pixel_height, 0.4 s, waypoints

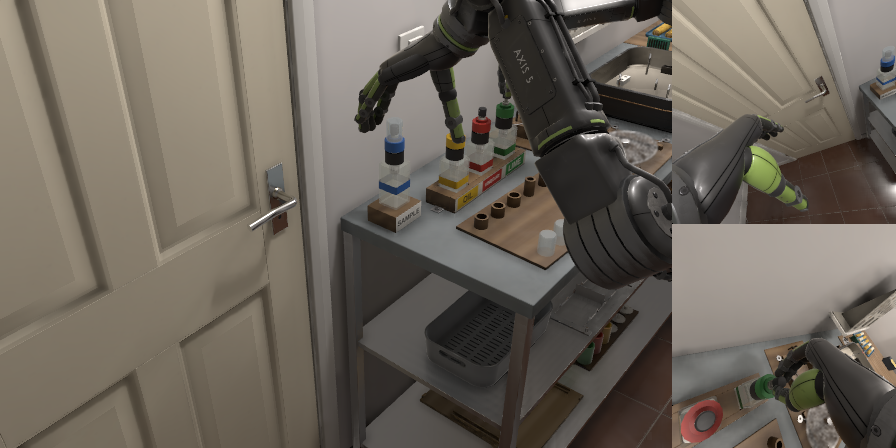R 369 631 1517, 1 100 0, 5 0 100, 10, tips 15 34 124, 23 59 125, 6 59 125, -10 43 56, -22 42 51. L 86 388 826, 0 100 0, 86 0 -51, 96, tips 15 12 123, 21 -106 124, 4 -106 125, -13 -107 122, -28 -104 102. Base. Camera 831, -2 54 84, 100 4 0

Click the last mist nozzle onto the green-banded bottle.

R506091197500500500490t500509498i500497499m500495498r500499500l501499501 L414125443500500500500 B500500500
